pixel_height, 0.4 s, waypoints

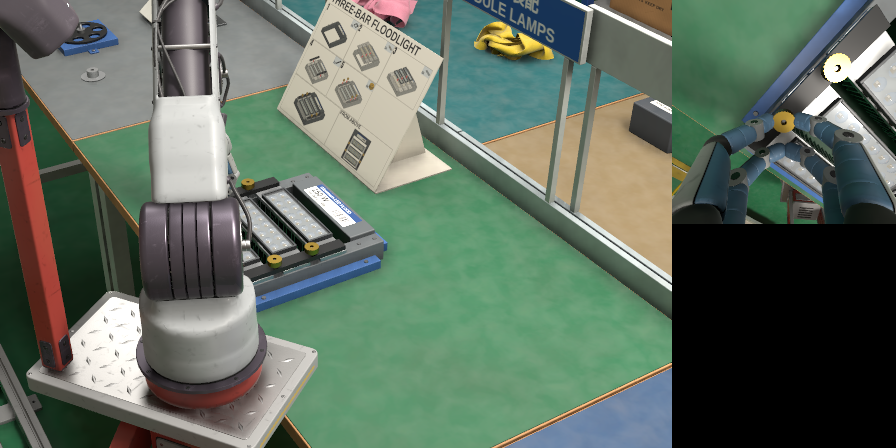R -237 1053 1650, 0 100 0, 96 0 -26, 18, tips 18 -17 146, 18 17 147, -18 6 143, -18 -5 143. Base. Camera 1128, 0 56 83, 100 0 0

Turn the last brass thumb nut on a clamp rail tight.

R202192075500600500486t500515494i498477490m500488494r500512494 B500500500
